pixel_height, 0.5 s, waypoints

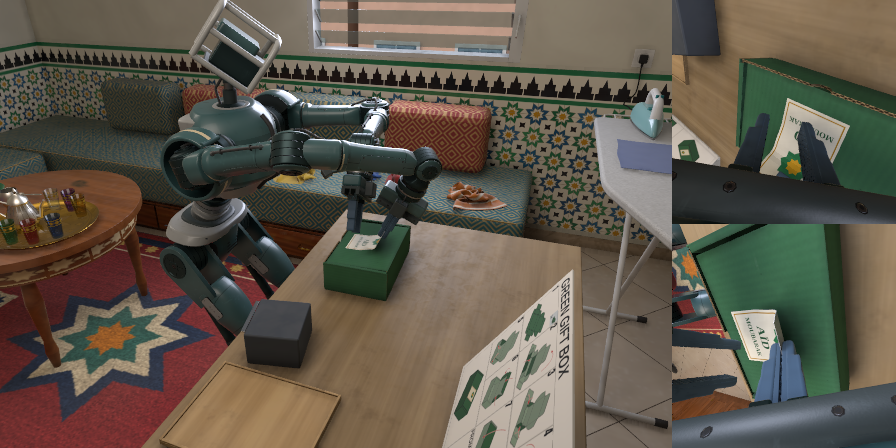R 106 611 1103, -41 90 13, 85 43 -31, 0. L 31 605 1121, -13 82 -56, 33 57 76, 31. Base. Camera 725, -1 47 88, 100 2 0

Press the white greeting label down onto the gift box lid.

R383231114 L355235096 B500500500
